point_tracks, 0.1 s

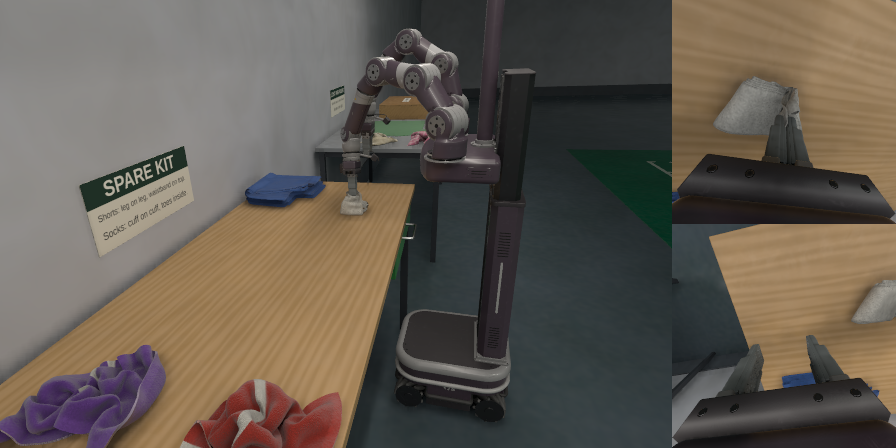R 139 -322 1869, 3 93 38, -24 37 -89, 61. L 66 -122 1657, 4 98 17, -28 17 -94, 4. Base. Camera 1401, -5 -92 -38
0: (366.4, 121.9, 1.824)
1: (368.2, 147.6, 1.905)
2: (364.9, 151.7, 1.833)
10: (350.8, 160.5, 1.637)
11: (351.2, 192.0, 1.646)
12: (352.7, 191.3, 1.668)
base: (0.000, 0.000, 0.000)

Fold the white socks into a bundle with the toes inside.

0: (367.8, 120.4, 1.833)
1: (369.5, 146.1, 1.915)
2: (366.3, 150.1, 1.842)
10: (352.6, 160.6, 1.659)
11: (352.4, 191.6, 1.664)
12: (353.9, 191.2, 1.685)
